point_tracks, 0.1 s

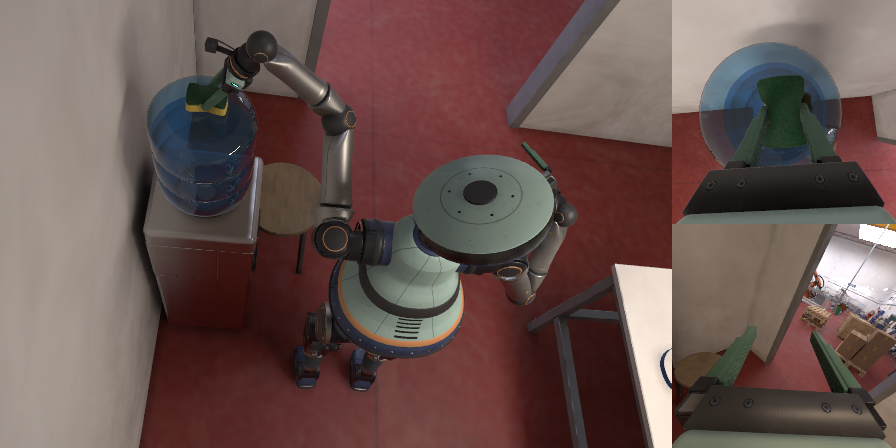R 515 -203 1663, -52 -78 35, 85 -52 10, 80. L -308 -305 1373, -66 32 68, 3 -90 44, 44. Camera 2541, 18 -43 -88
0: (538.2, 184.6, 1.620)
1: (497.5, 162.3, 1.658)
2: (525.5, 144.8, 1.668)
10: (233.9, 71.3, 1.291)
11: (208.9, 85.7, 1.387)
12: (205.6, 106.9, 1.359)

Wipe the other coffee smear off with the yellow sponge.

0: (538.1, 184.4, 1.621)
1: (497.4, 162.1, 1.658)
2: (525.4, 144.6, 1.668)
10: (235.1, 62.7, 1.303)
11: (210.5, 77.8, 1.400)
12: (207.2, 98.1, 1.372)
